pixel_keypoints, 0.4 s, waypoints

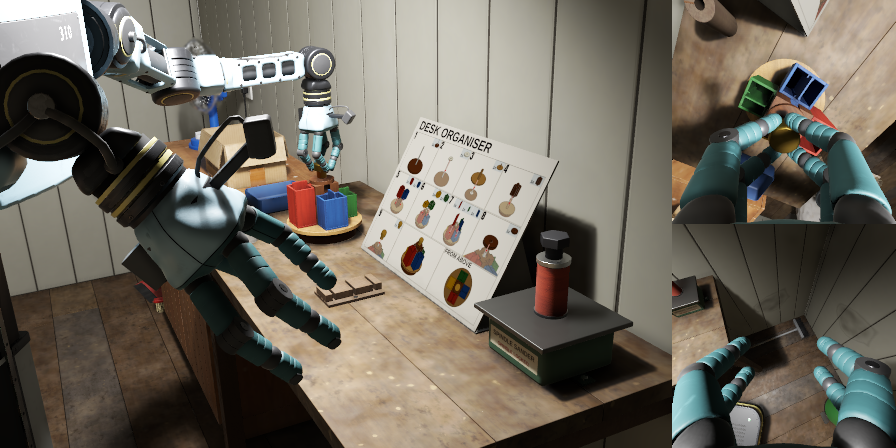R -23 68 509, 72 64 26, 3 34 -94, 69, tips 19 -42 131, 19 43 131, -19 42 131, -19 -42 131. L -32 -129 1541, 5 94 35, -57 31 -76, 2, tips 20 8 129, 19 -10 130, -19 -9 129, -19 10 129. Base. Camera 567, -5 -94 -34

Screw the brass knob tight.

R338479499468596503467688495t500500500i500500500m500500500r500499500 L481329500480411506487410494t499485492i500527483m500524486r500473484 B500500500
